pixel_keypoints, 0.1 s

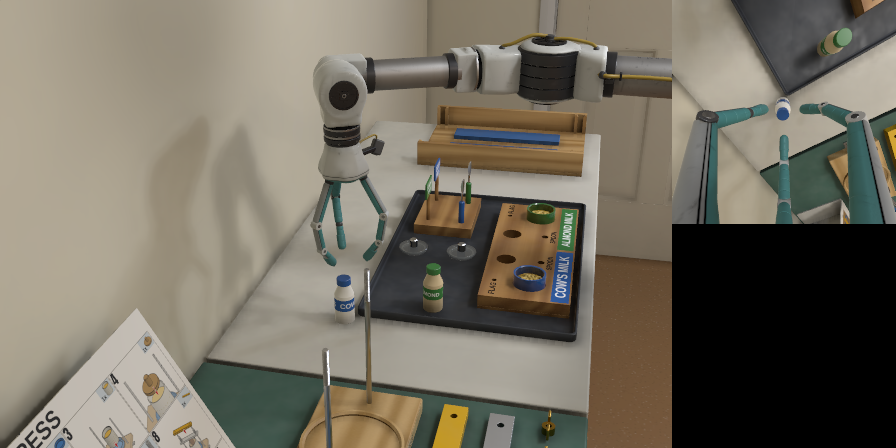R 19 49 1507, 4 90 43, 24 41 -88, 55, tips 0 -34 200, 30 17 199, -29 17 199. Base. Camera 836, -3 -90 -44

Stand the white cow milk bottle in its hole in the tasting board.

R503457500500537502512568499t500500500i500500500m500500500 B500500500
